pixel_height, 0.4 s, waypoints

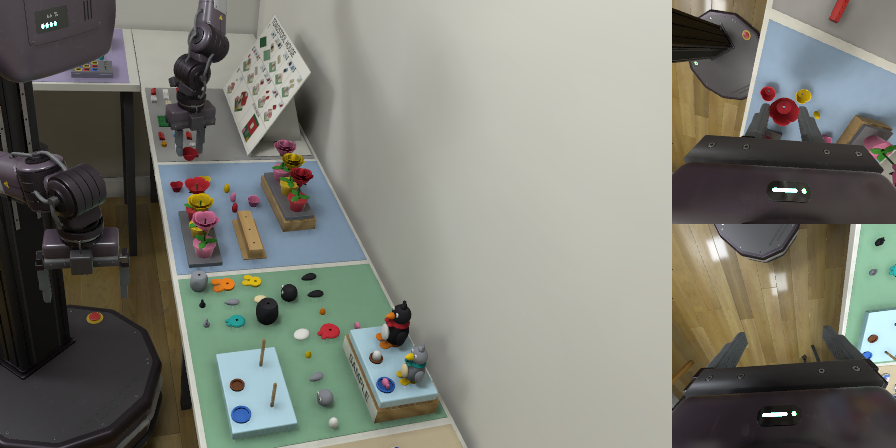R -297 802 805, 0 100 0, 97 0 26, 110. L -231 861 1402, 0 100 -1, 85 1 53, 41. Base. Camera 975, 10 59 80, 99 -16 0

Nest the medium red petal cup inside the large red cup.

R086290174 L205157145500485501499 B500500500
